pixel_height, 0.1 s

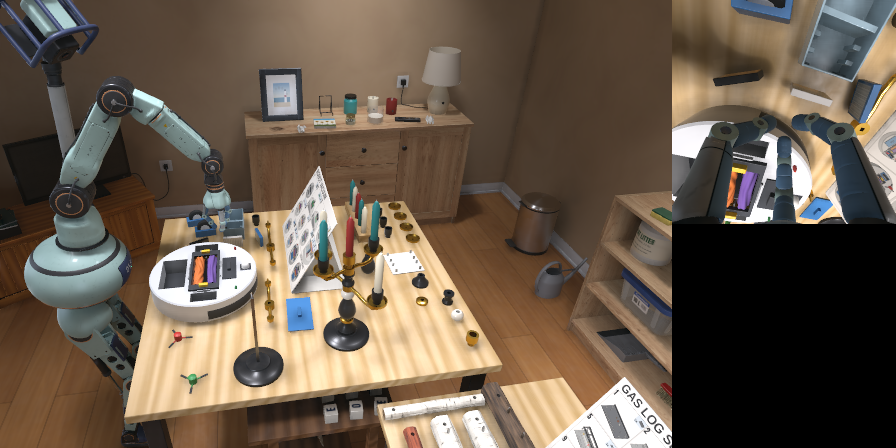R -406 964 1505, -1 100 -1, 100 1 -6, 21, tips 0 -19 146, 17 9 147, -16 10 147. Base. Camera 1080, 1 53 85, 100 -2 0

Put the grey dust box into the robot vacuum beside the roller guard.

R221222114500468500501t500500500i500500500m501500500 B500500500
